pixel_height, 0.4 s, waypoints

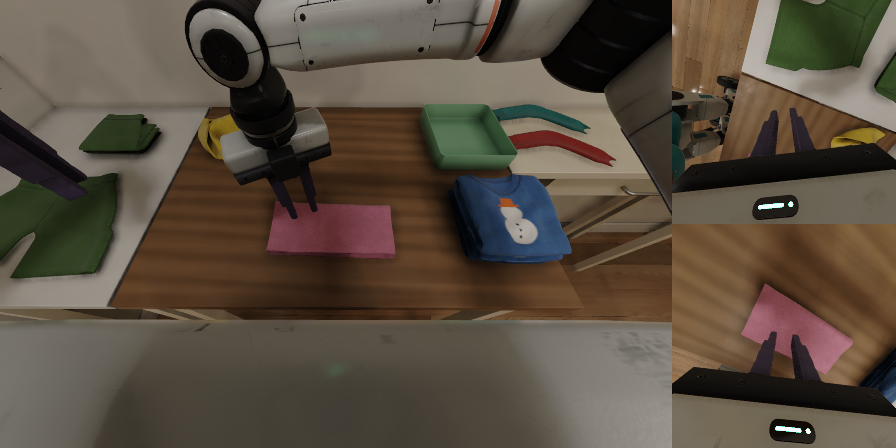R -63 337 245, 9 100 3, 93 -10 35, 28. L -391 249 225, 0 100 4, -50 -3 87, 22. Base. Head 0 58. Camera 423, 0 85 53, 100 0 0

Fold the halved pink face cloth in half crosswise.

R271220034500542500500 L070182174500500500500 B500500500
